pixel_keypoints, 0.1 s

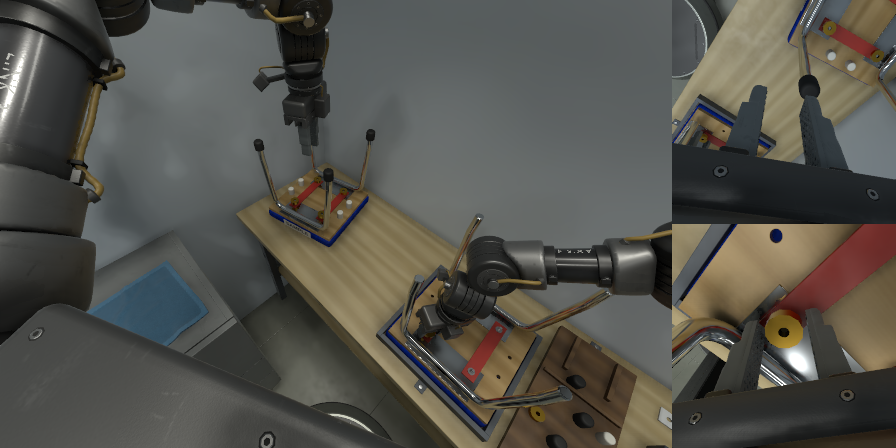R 233 265 666, -9 64 77, 98 -9 19, 36. L -58 -177 601, 1 65 76, 34 -72 61, 29. Base. Camera 753, 0 -65 -76

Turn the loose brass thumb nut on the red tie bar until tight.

R612629500586669486598646511 L468299499 B500500500
